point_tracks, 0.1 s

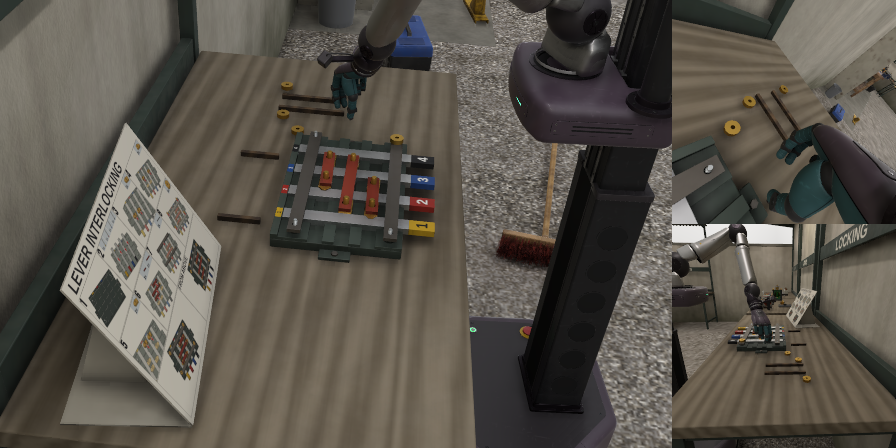R 22 -261 1792, -3 80 60, -35 -57 74, 41, tips 15 19 124, 24 74 125, 7 75 125, -10 41 66, -21 39 59. Base. Camera 951, 5 -80 -60
0: (346.9, 57.8, 1.720)
1: (349.6, 113.4, 1.770)
2: (339.9, 101.0, 1.815)
3: (0.015, 0.019, 0.124)
4: (0.024, 0.074, 0.125)
5: (0.007, 0.075, 0.125)
6: (-0.010, 0.041, 0.066)
7: (-0.021, 0.039, 0.059)
base: (0.000, 0.000, 0.000)

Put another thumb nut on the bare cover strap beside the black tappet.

0: (323.3, 48.9, 1.742)
1: (330.3, 102.8, 1.797)
2: (311.7, 92.9, 1.830)
3: (0.014, 0.019, 0.124)
4: (0.024, 0.075, 0.125)
5: (0.007, 0.076, 0.126)
7: (-0.021, 0.039, 0.060)
